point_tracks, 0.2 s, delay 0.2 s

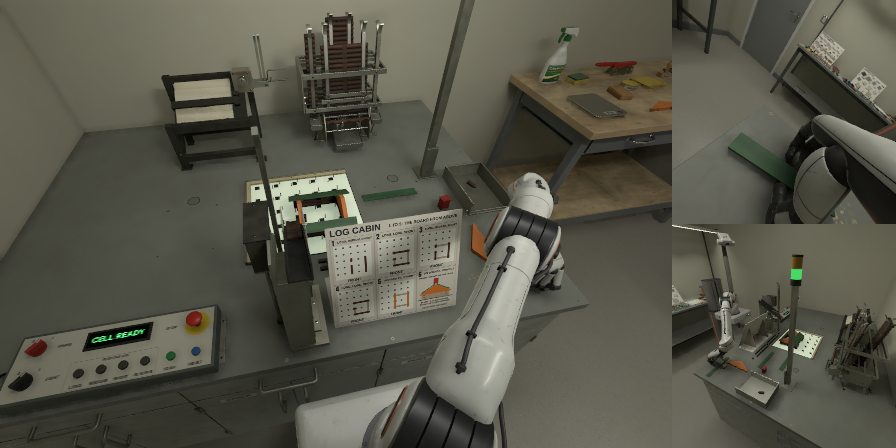R 607 169 994, 0 68 73, 32 69 -65, 26, tips 24 33 155, 24 99 156, 9 62 106, -14 57 93, -31 55 85. Base. Head -12 47. Camera 1642, 0 -68 -73
0: (545.4, 253.2, 0.906)
1: (521.8, 270.8, 1.008)
2: (532.2, 282.4, 0.979)
3: (0.024, 0.033, 0.155)
4: (0.024, 0.099, 0.156)
5: (0.009, 0.062, 0.106)
6: (-0.014, 0.057, 0.093)
7: (-0.031, 0.055, 0.085)
base: (0.000, 0.000, 0.000)
head: (-0.208, 0.821)

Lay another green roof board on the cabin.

0: (545.3, 253.2, 0.906)
1: (522.8, 271.9, 1.006)
2: (531.0, 281.1, 0.982)
3: (0.024, 0.040, 0.154)
4: (0.024, 0.094, 0.156)
7: (-0.030, 0.056, 0.084)
head: (-0.205, 0.819)
